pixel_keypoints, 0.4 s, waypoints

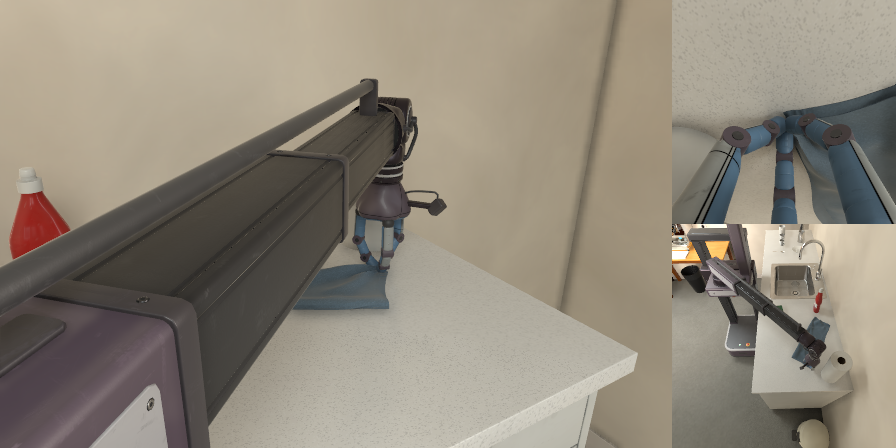R 77 67 924, -1 93 38, -78 23 -58, 0, tips 0 -5 147, 7 5 146, -8 5 147. Camera 1330, 1 -93 -37

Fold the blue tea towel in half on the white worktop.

R546461490556548512529566484t500533475i466479467m539477462
